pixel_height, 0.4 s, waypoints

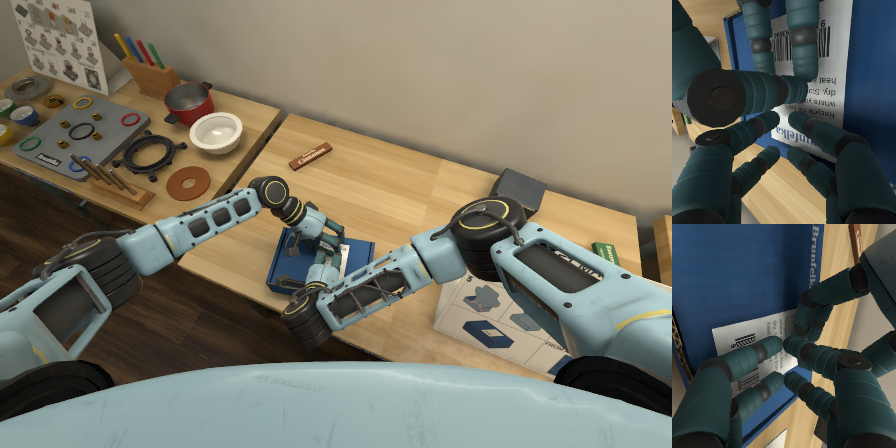R -14 636 249, 14 69 71, 13 -72 68, 0, tips 19 -9 129, 19 7 128, -19 7 128, -19 -7 129. L -1 642 303, 62 76 -18, -73 65 21, 6, tips 18 11 131, 19 -11 131, -19 -11 131, -19 11 131. Base. Head 0 60. Camera 738, 0 87 49, 100 0 0

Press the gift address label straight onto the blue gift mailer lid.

R327271093500500500509t500496502i500506503m500505503r500495503 L334247084500499501518t498518504i500500500m500500500r500525506 B500500500
